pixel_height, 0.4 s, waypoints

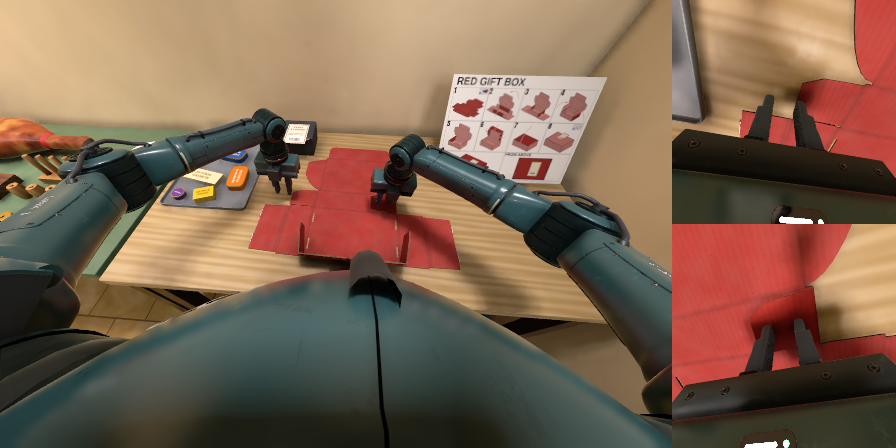R 146 511 451, -5 98 19, 99 7 -10, 26. L -160 496 485, -3 100 1, 99 3 -11, 26. Base. Head 7 55. Camera 534, 0 81 58, 100 0 0

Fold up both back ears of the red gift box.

R383203010499500498501 L279194011499500501500 B500500500
